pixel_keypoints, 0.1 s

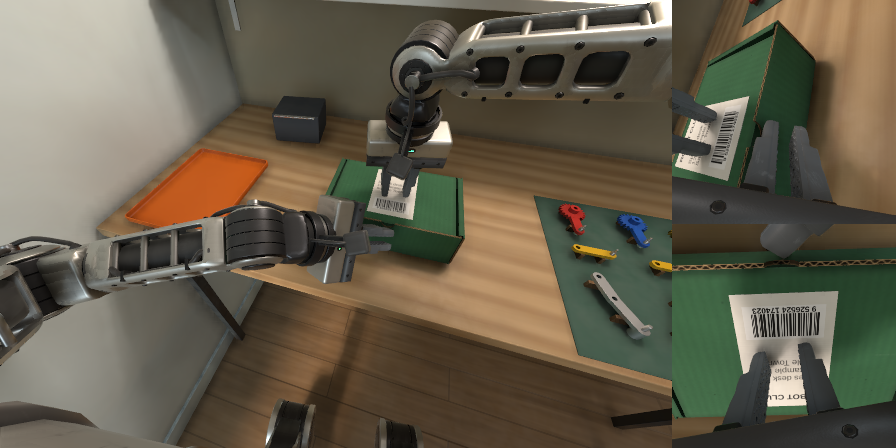R 104 -62 462, 4 54 84, -100 -5 8, 25. L 75 24 424, 79 4 62, -18 97 17, 12. Base. Head 9 49. Camera 391, 0 -66 -75

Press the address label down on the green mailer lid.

R569380463572465469541464470 L484519503544536503548503502 B500500500 E499499
